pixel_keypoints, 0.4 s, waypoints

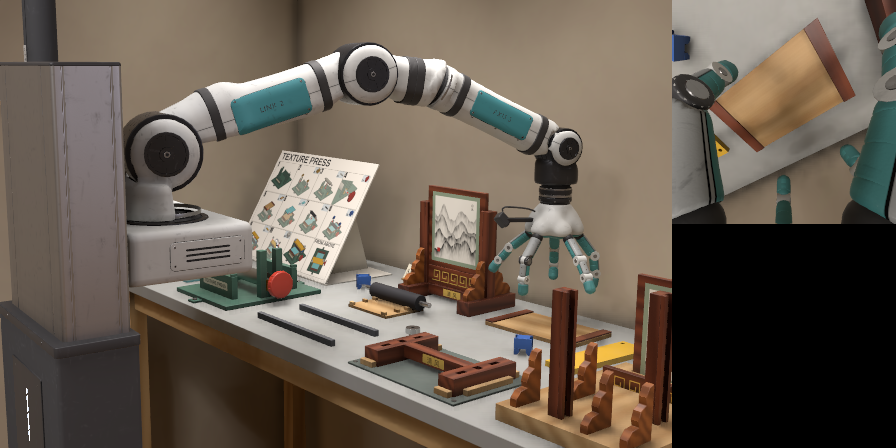R 401 108 1735, 0 99 17, 78 -10 62, 139, tips 0 -80 147, 111 -36 130, 45 61 146, -45 61 147, -111 -37 129. Base. Camera 494, 0 -99 -17

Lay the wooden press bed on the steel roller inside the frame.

R715525504685629505737610502t500500500i500500500m500500500r500500500l500500500 B500500500
